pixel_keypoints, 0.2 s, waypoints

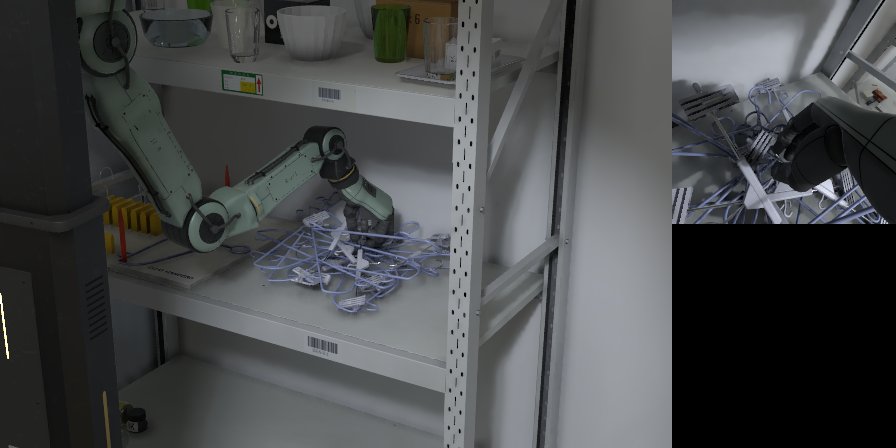R 59 27 2303, -17 78 60, 98 18 6, 13, tips 20 40 148, 31 72 149, 8 73 149, -14 49 80. Base. Camera 901, -1 -94 -35

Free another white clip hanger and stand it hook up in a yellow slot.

R537452500517516500534521500t500497500i500502501m500501501r500500501 B500500500
